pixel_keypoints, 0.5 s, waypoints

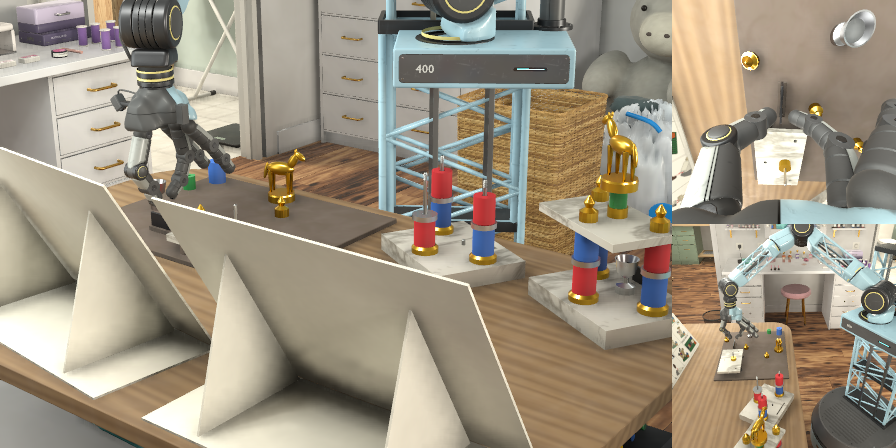R -287 -59 1871, 2 94 34, 62 -28 73, 15, tips 0 -22 176, 30 123 158, 0 16 177, -30 124 157. Camera 659, -2 -94 -34

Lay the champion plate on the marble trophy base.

R324347501321455500338446502t500501500i500501500m500502501r500501500
